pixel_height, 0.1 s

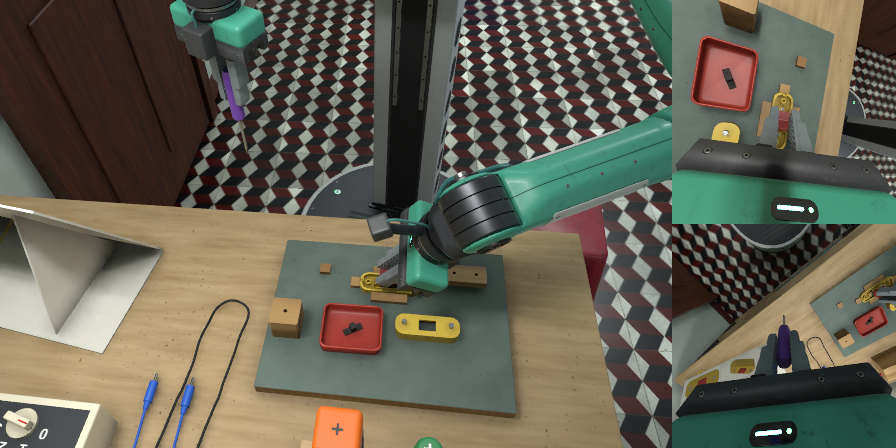R -157 437 605, 0 100 1, 83 0 -55, 16. L 44 638 443, -46 86 23, 10 -21 97, 14. Camera 700, -3 77 64, 100 4 0

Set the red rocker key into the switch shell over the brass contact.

R233091264500500500484 L387270062500500500486
